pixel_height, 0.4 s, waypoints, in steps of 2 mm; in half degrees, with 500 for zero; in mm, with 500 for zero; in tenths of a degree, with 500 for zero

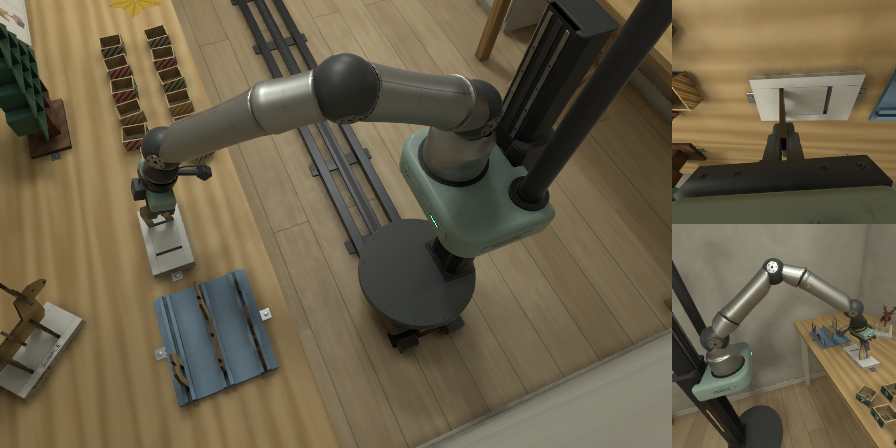R -368 911 530, -37 93 -4, 38 11 -92, 6. Base. Camera 1816, 3 87 48, 100 -3 0

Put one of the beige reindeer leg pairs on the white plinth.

R151211451495499498495 B500500500
